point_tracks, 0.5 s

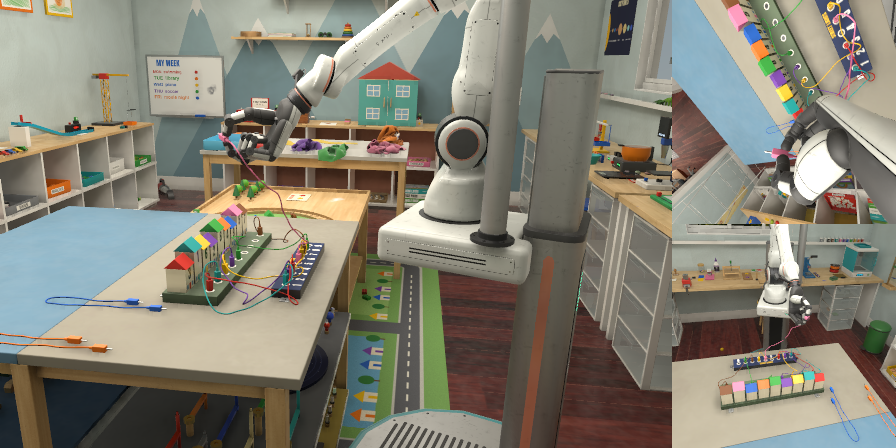R -271 -200 1348, -98 11 -16, 3 89 46, 0, tips 25 52 154, 26 81 157, 9 64 89, -15 61 79, -31 60 72. Base. Camera 1338, 2 -96 -28
0: (271.3, 134.0, 1.367)
1: (220.2, 134.5, 1.344)
2: (221.2, 142.5, 1.353)
3: (0.025, 0.052, 0.154)
4: (0.026, 0.081, 0.157)
5: (0.009, 0.064, 0.089)
6: (-0.015, 0.061, 0.079)
7: (-0.031, 0.060, 0.072)
base: (0.000, 0.000, 0.000)

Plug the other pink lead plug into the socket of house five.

0: (280.1, 147.4, 1.441)
1: (234.4, 148.6, 1.460)
2: (235.1, 156.4, 1.460)
3: (0.026, 0.062, 0.149)
4: (0.028, 0.071, 0.152)
6: (-0.015, 0.062, 0.079)
7: (-0.030, 0.059, 0.073)
